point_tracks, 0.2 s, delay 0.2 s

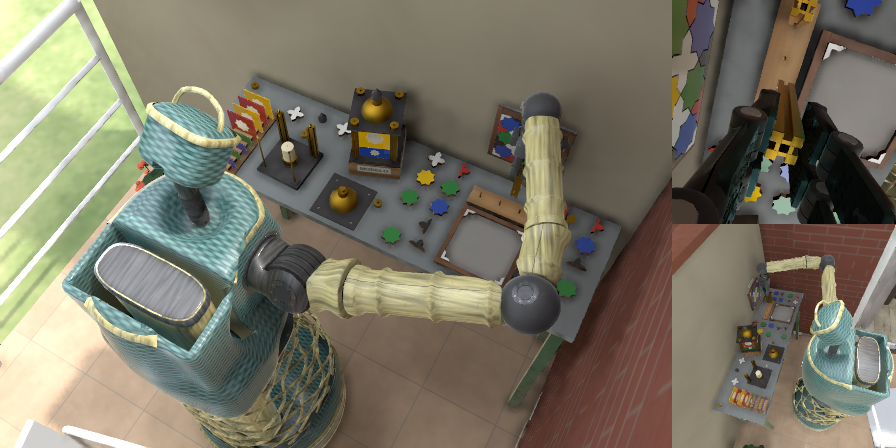R 483 -145 1711, 6 48 87, -48 78 -40, 19. Base. Camera 1678, -6 -49 -87
0: (530.9, 139.4, 1.606)
1: (524.6, 161.4, 1.718)
2: (519.0, 172.7, 1.703)
base: (0.000, 0.000, 0.000)

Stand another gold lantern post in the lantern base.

0: (492.2, 127.8, 1.598)
1: (487.9, 152.2, 1.708)
2: (483.3, 160.6, 1.697)
